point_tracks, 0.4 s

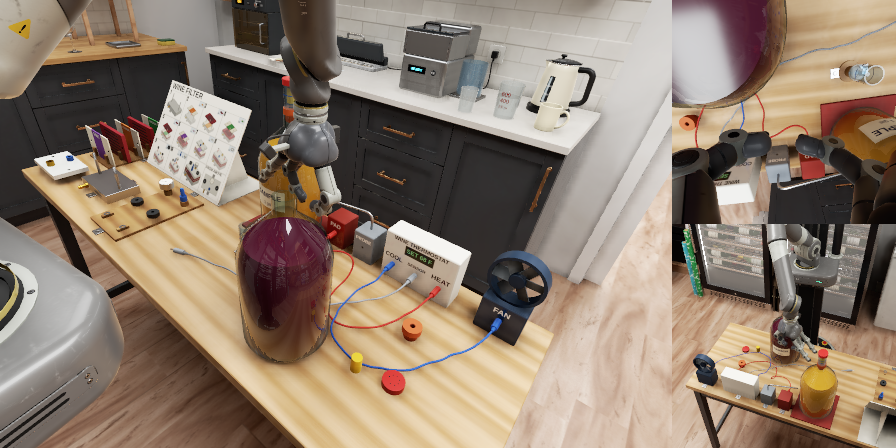R -56 -40 752, -6 82 57, -62 -48 62, 24, tips 0 -25 158, 30 125 157, 0 22 160, -30 123 158. Base. Camera 610, 6 -83 -56
0: (308.7, 147.4, 0.684)
1: (313.6, 208.1, 0.738)
2: (301.0, 198.4, 0.766)
3: (0.000, -0.025, 0.158)
4: (0.030, 0.125, 0.157)
5: (0.000, 0.022, 0.160)
6: (-0.030, 0.123, 0.158)
base: (0.000, 0.000, 0.000)

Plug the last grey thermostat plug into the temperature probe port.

0: (256.2, 136.9, 0.694)
1: (257.3, 198.1, 0.745)
2: (252.7, 187.0, 0.778)
6: (-0.030, 0.125, 0.157)
